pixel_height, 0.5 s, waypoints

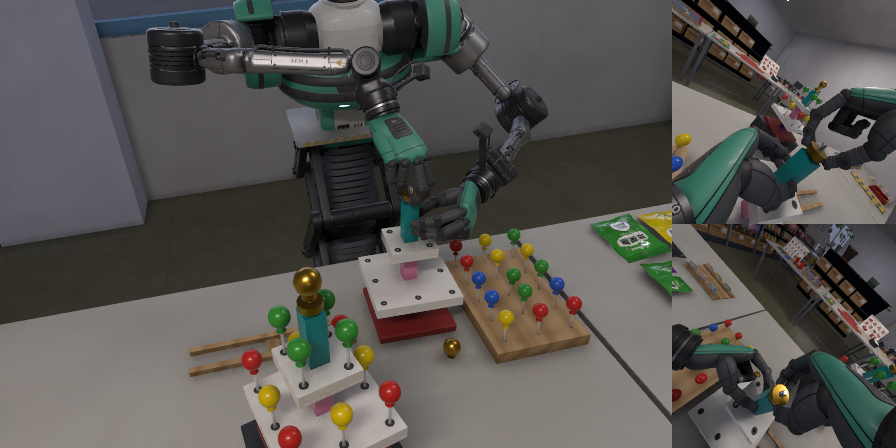R 99 474 788, 0 100 0, 49 0 -87, 21, tips 12 29 124, 23 66 125, 7 65 125, -10 42 56, -22 41 51. L 112 536 789, -96 21 -16, -16 -1 99, 21, tips 14 -28 124, 23 -63 126, 6 -64 125, -10 -43 56, -22 -42 51. Base. Camera 754, -3 56 83, 100 6 0

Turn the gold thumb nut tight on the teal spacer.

R408192280500622501482t508532487i498483495m499488495r500501500l500500501 L415221218500500500485t501479494i498515495m499509496r500501500l501501501 B500500500
